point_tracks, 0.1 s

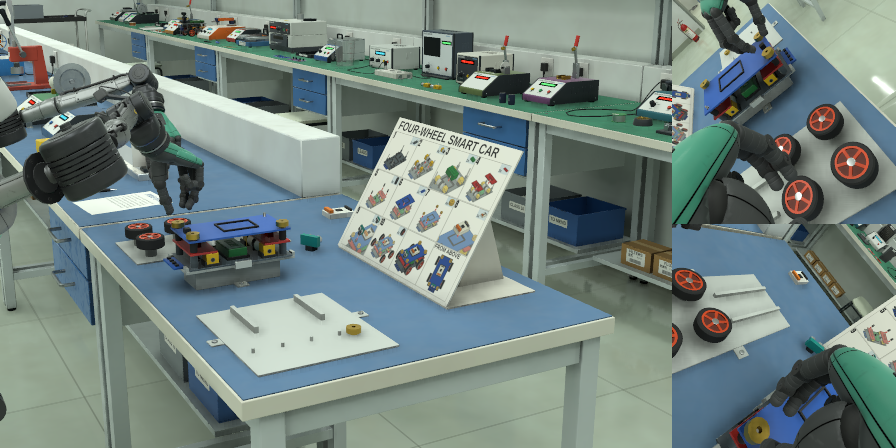R -297 -37 1774, 4 95 30, 58 -27 77, 27, tips 15 26 125, 24 68 126, 7 68 126, -10 40 66, -22 39 60. L -391 -105 2047, 1 96 27, -45 -24 86, 31, tips 15 -23 124, 24 -70 125, 6 -70 125, -10 -40 66, -22 -39 60. Base. Camera 583, -1 -96 -27
0: (170.6, 140.8, 1.738)
1: (167.7, 206.7, 1.756)
2: (185.4, 200.4, 1.792)
3: (0.015, 0.026, 0.125)
4: (0.024, 0.068, 0.126)
5: (0.007, 0.068, 0.126)
6: (-0.010, 0.040, 0.066)
7: (-0.022, 0.039, 0.060)
10: (151.2, 119.4, 2.015)
11: (151.1, 172.3, 2.069)
12: (157.9, 176.8, 2.025)
13: (0.015, -0.023, 0.124)
14: (0.024, -0.070, 0.125)
15: (0.006, -0.070, 0.125)
16: (-0.010, -0.040, 0.066)
17: (-0.022, -0.039, 0.060)
base: (0.000, 0.000, 0.000)

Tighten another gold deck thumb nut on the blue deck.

0: (171.0, 136.9, 1.735)
1: (169.5, 203.5, 1.749)
2: (183.3, 195.8, 1.795)
3: (0.015, 0.023, 0.125)
4: (0.024, 0.070, 0.125)
5: (0.007, 0.070, 0.126)
7: (-0.021, 0.039, 0.060)
10: (151.3, 119.5, 2.015)
11: (151.2, 172.3, 2.069)
12: (157.9, 176.8, 2.025)
15: (0.007, -0.070, 0.125)
16: (-0.010, -0.041, 0.065)
17: (-0.021, -0.039, 0.060)
